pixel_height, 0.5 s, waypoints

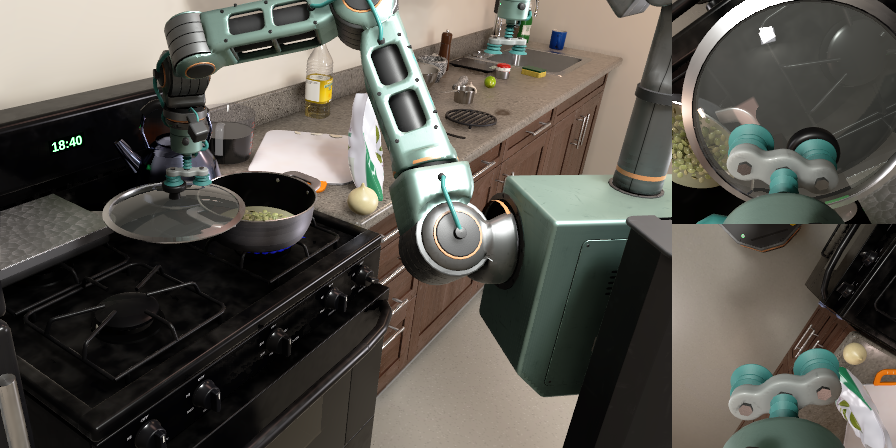R 322 233 1167, 0 100 0, -98 0 -17, 40. L -227 455 1011, -1 100 0, -98 -1 -18, 0. Camera 675, 3 46 89, 100 -6 0

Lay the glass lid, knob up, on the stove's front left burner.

R505052442 L137220186499500498500
